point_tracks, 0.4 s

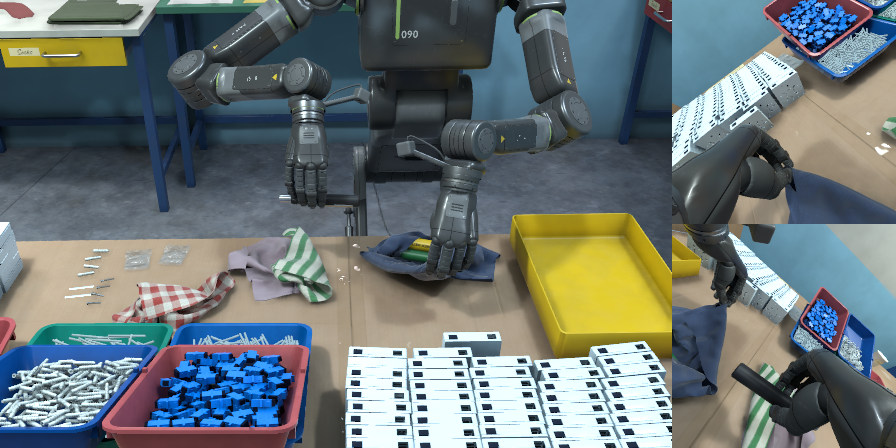R -33 -48 1327, 2 89 46, 1 46 -89, 19, tips 16 26 125, 22 60 125, 5 60 126, -12 59 122, -28 57 109. L 169 71 1226, -12 78 61, 14 -60 79, 0, tips 16 -45 122, 21 -57 126, 4 -55 123, -12 -52 122, -28 -54 109. Base. Camera 808, -1 -85 -53
0: (315.0, 136.6, 1.272)
1: (317.2, 192.7, 1.345)
2: (317.0, 201.6, 1.310)
3: (0.016, 0.026, 0.125)
4: (0.022, 0.060, 0.125)
5: (0.005, 0.060, 0.126)
6: (-0.012, 0.059, 0.122)
7: (-0.028, 0.057, 0.109)
10: (448.2, 209.2, 1.153)
11: (433.1, 260.7, 1.234)
12: (432.8, 268.1, 1.218)
13: (0.016, -0.045, 0.122)
14: (0.021, -0.057, 0.126)
15: (0.004, -0.055, 0.123)
16: (-0.012, -0.052, 0.122)
17: (-0.028, -0.054, 0.109)
base: (0.000, 0.000, 0.000)

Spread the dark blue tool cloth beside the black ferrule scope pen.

0: (315.0, 136.4, 1.272)
1: (317.2, 194.2, 1.338)
2: (317.1, 199.7, 1.317)
3: (0.016, 0.041, 0.121)
4: (0.021, 0.051, 0.122)
5: (0.005, 0.058, 0.125)
6: (-0.012, 0.057, 0.121)
10: (451.2, 228.0, 1.137)
11: (434.2, 275.6, 1.223)
12: (433.7, 283.8, 1.208)
13: (0.017, -0.055, 0.118)
14: (0.021, -0.047, 0.122)
15: (0.004, -0.054, 0.123)
